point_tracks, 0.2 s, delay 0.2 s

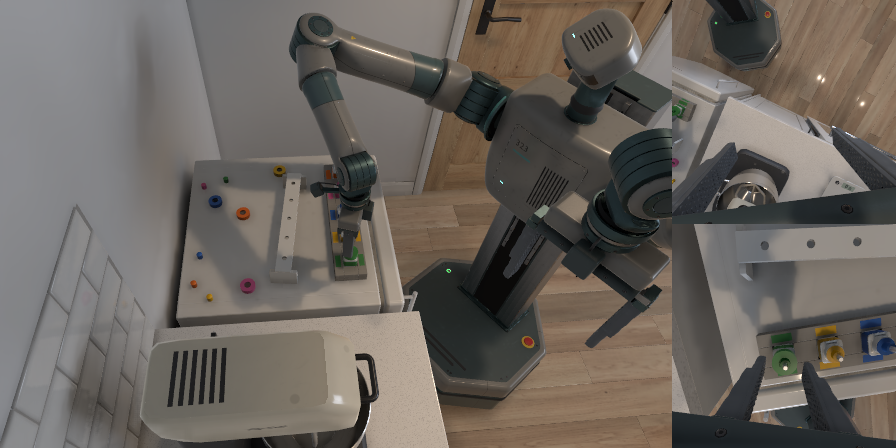R 35 48 1198, -3 60 80, 22 -77 60, 49. L 304 109 673, -3 61 79, 64 62 -45, 128. Base. Camera 1940, 3 -61 -79
0: (351.9, 212.3, 1.103)
1: (346.3, 253.3, 1.178)
2: (351.8, 231.3, 1.219)
10: (590.3, 252.7, 0.577)
11: (598.1, 338.9, 0.639)
12: (509.3, 265.3, 0.706)
base: (0.000, 0.000, 0.000)

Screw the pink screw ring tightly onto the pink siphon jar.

0: (324.3, 211.5, 1.075)
1: (332.7, 252.6, 1.153)
2: (314.8, 231.6, 1.189)
10: (589.2, 252.4, 0.578)
11: (597.0, 338.7, 0.639)
12: (508.4, 265.2, 0.706)
